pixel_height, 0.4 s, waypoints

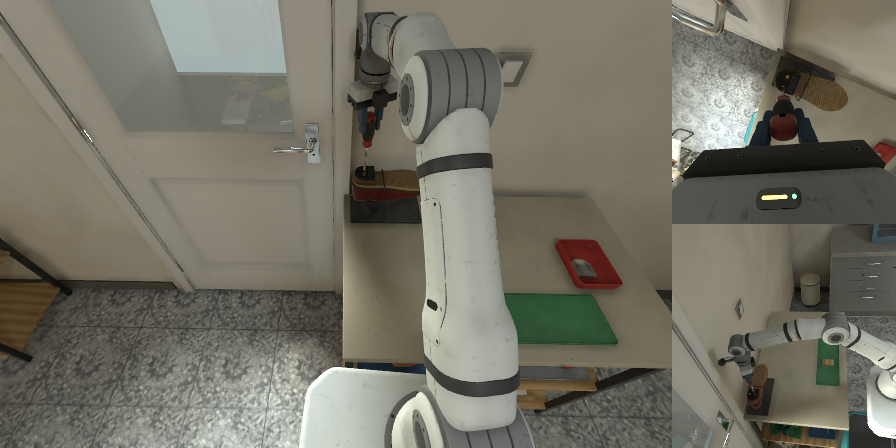R 87 470 718, 0 100 4, 90 -2 43, 31. Base. Head 5 50. Camera 820, 0 77 64, 100 0 0

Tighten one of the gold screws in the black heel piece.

R367127345499616504491 B500500500 E500499
